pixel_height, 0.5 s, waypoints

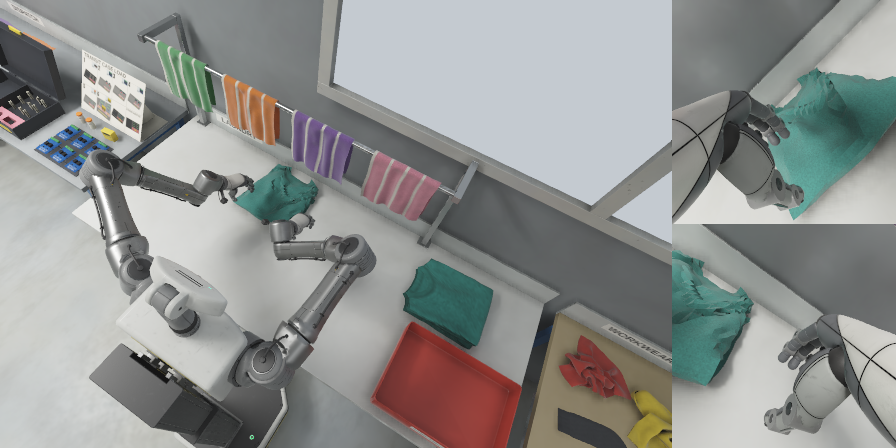R -14 1320 793, 7 99 12, 59 -14 80, 62, tips 12 12 134, 25 90 135, 7 90 135, -11 91 132. L -270 1320 960, 8 99 12, -71 14 -69, 62, tips 12 -12 134, 25 -90 135, 7 -90 135, -11 -90 131. Base. Camera 1461, 9 84 53, 99 -11 0

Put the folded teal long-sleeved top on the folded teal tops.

R282220080501518502501t500499500i500500500m500500500 L239195080500501501501t500500500i500500500m500499500r500500500 B500500500
